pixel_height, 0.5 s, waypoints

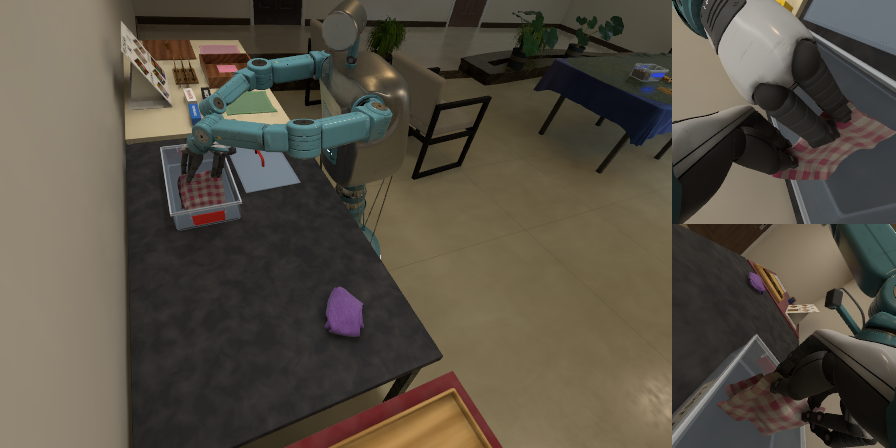R -317 717 937, -12 93 -33, 39 -26 -88, 0, tips 14 36 125, 21 50 125, 3 52 127. L -399 716 901, -25 92 -31, 60 -11 -79, 0, tips 15 -37 126, 21 -51 126, 7 -51 126. Base. Camera 850, 8 69 72, 99 -12 0

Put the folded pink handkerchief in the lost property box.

R211165073497500498501t505534485i497480490m502487493 L185168075500500500500t503466484i498521490m499511494
